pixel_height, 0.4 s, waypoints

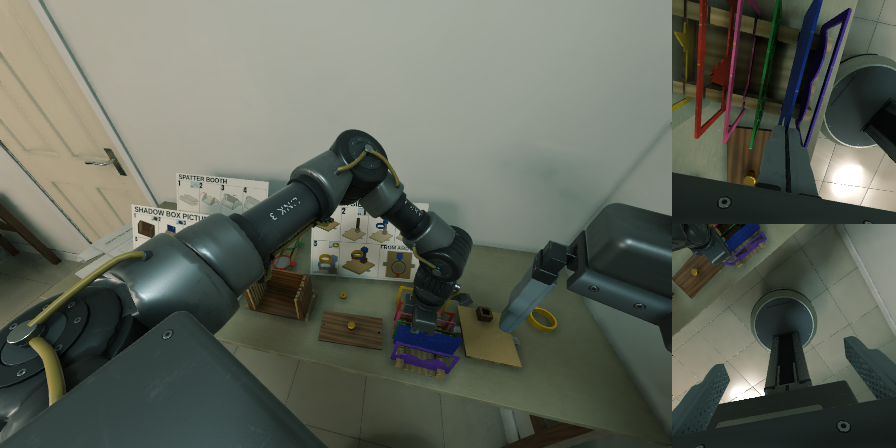R 210 211 83, 0 100 0, 81 0 -58, 110. L 208 622 318, 0 100 0, -26 0 -97, 1. Base. Head 36 40. Camera 779, 0 65 76, 100 0 0

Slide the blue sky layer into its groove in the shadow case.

R595357567 L423304259500501500499 B500500500
